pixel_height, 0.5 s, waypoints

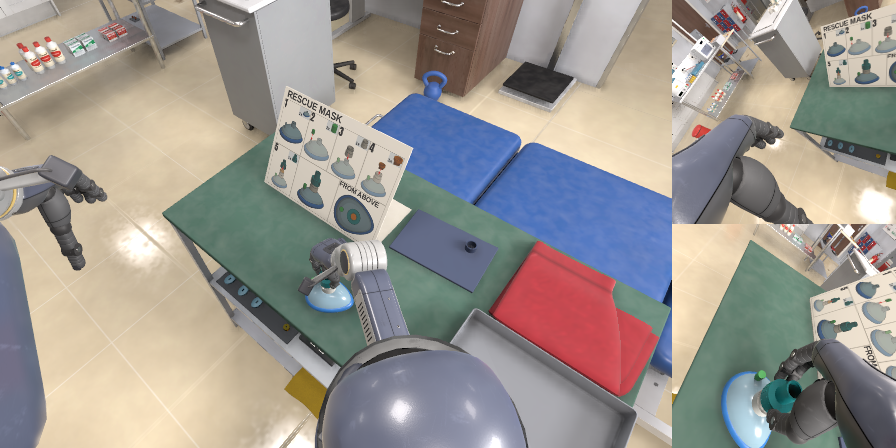R -58 785 458, -2 100 0, -53 -1 85, 31, tips 14 23 124, 24 69 125, 6 70 125, -10 43 56, -22 42 51. L -367 418 334, 0 100 0, 16 0 -99, 96, tips 15 12 123, 21 -106 124, 4 -106 125, -13 -107 122, -28 -104 102. Base. Camera 888, -4 79 61, 100 5 0

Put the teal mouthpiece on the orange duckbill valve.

R327276099497608500486t503522494i498489497m499490497r500499500l501499501 L086224470 B500500500
